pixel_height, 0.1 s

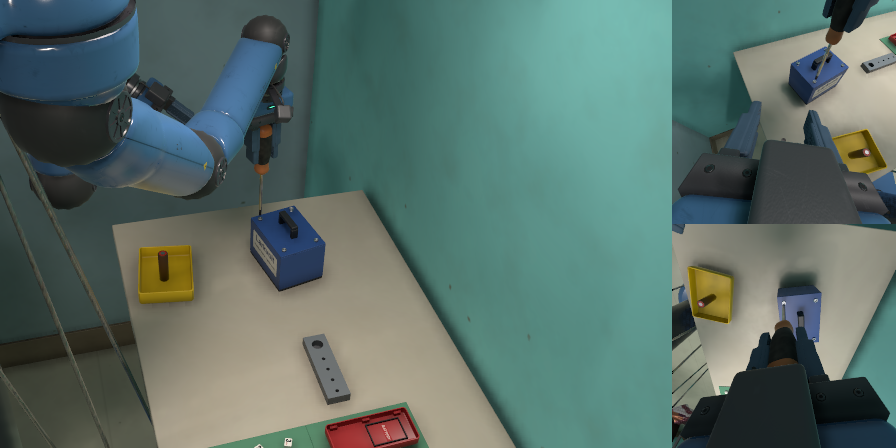R -63 828 1214, 0 100 0, 81 0 58, 30. L -204 865 1308, 82 56 -10, -19 10 -98, 55. Base. Camera 1076, 5 63 78, 100 -9 0

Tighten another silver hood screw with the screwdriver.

R261152246500441500470 B500500500
